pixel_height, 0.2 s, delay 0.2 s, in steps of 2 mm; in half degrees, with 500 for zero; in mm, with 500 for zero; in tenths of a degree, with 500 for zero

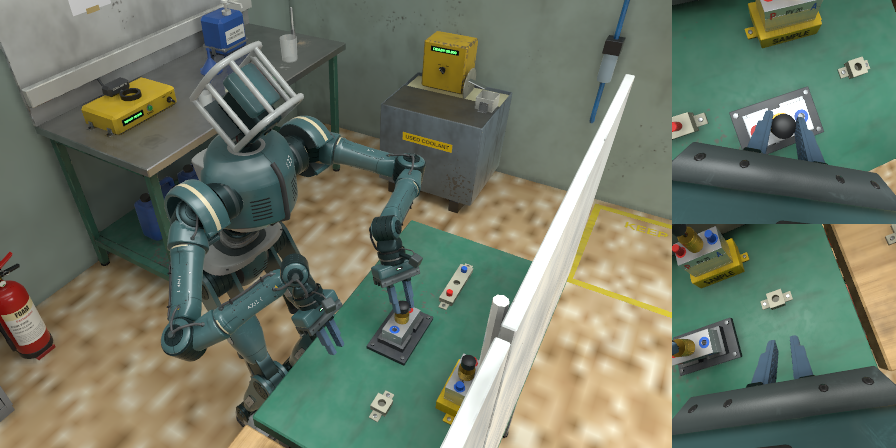R -31 1012 807, 39 87 -30, -61 0 -79, 18. L 143 1045 957, 21 88 -43, -89 -1 -45, 31. Base. Camera 2007, -2 63 78, 100 3 0

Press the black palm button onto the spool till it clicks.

R334344498 L402304482500500500515 B500500500
